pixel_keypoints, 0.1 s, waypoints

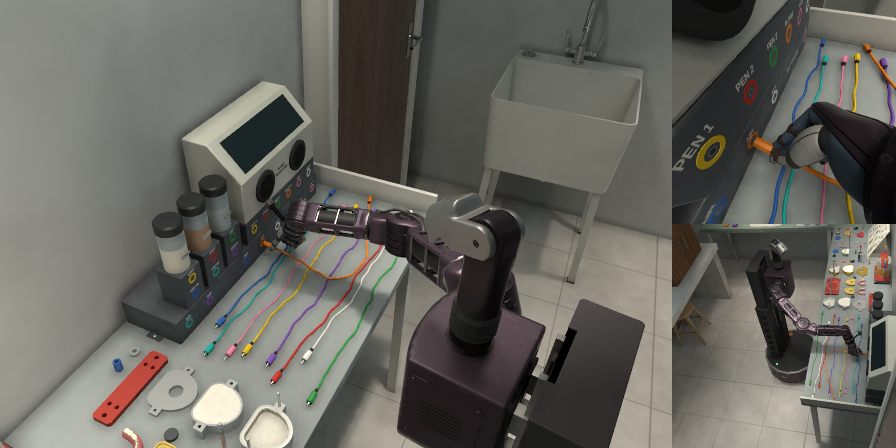R -162 56 1498, -62 63 48, 41 -26 87, 0, tips 12 26 106, 17 40 105, 6 36 55, -8 34 50, -18 33 45. Base. Camera 1012, 0 -79 -62

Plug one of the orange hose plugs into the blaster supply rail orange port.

R461488499433531499437528499t502521493i499489495m500500499r500500499l500500499 B500500500
